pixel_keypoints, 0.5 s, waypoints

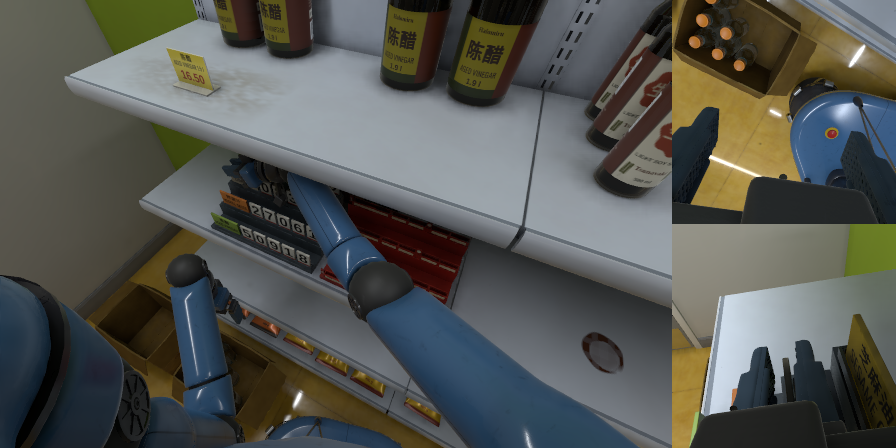R -262 -143 764, -80 -11 58, 47 -71 51, 19. L -306 240 799, 0 63 78, 99 12 -10, 94. Base. Head 13 51. Camera 1556, 0 -63 -78

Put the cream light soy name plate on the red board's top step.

R428415501393417507399410494 L369603500 B500500500
